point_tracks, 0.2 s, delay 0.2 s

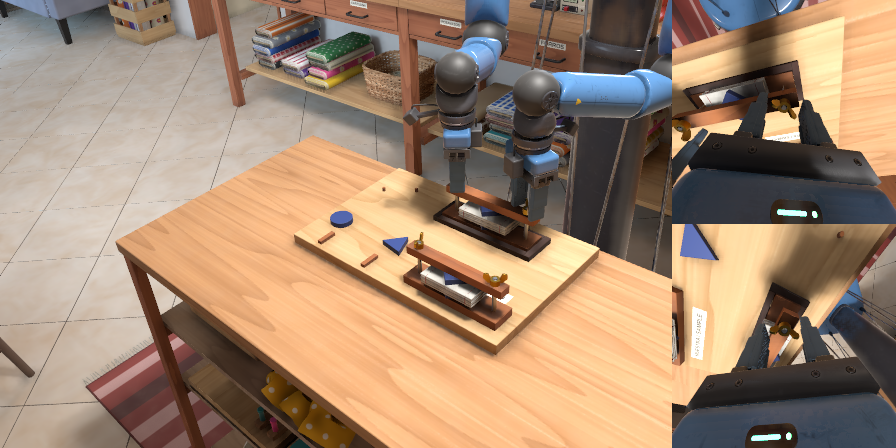R 241 -89 1345, 11 81 57, 16 -58 80, 45. L 351 -33 1246, 10 82 57, 34 51 -79, 45. Base. Camera 837, -10 -81 -57
0: (456.1, 123.5, 1.277)
1: (456.4, 186.8, 1.319)
2: (457.0, 169.4, 1.371)
10: (530.9, 147.2, 1.178)
11: (536.8, 213.8, 1.220)
12: (516.8, 196.5, 1.271)
base: (0.000, 0.000, 0.000)

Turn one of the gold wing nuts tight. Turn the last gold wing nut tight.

0: (456.5, 123.3, 1.277)
1: (461.1, 180.4, 1.336)
2: (452.3, 175.4, 1.354)
10: (530.8, 147.2, 1.178)
11: (533.8, 206.3, 1.240)
12: (519.7, 203.8, 1.251)
